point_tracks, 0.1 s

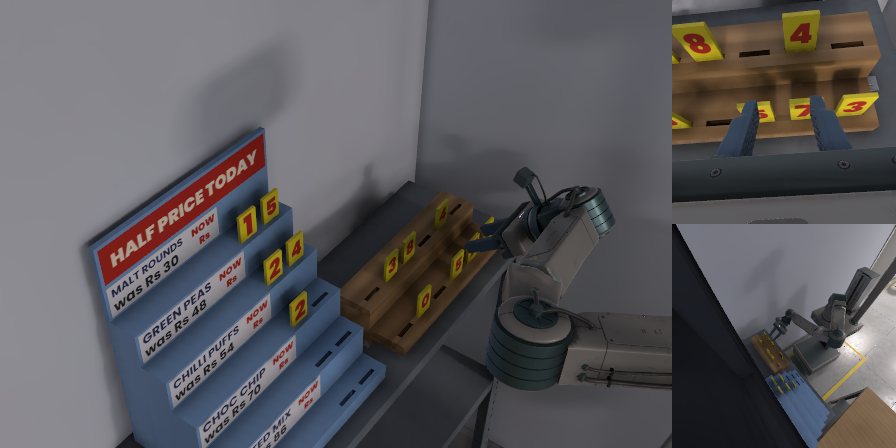R 256 25 1543, -63 18 76, 59 -52 61, 46. Camera 1121, 0 -76 -65
0: (533.8, 224.8, 1.452)
1: (470.3, 247.1, 1.523)
2: (488.6, 227.4, 1.563)

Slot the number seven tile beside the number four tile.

0: (536.8, 221.6, 1.472)
1: (474.1, 243.8, 1.543)
2: (492.0, 224.3, 1.583)
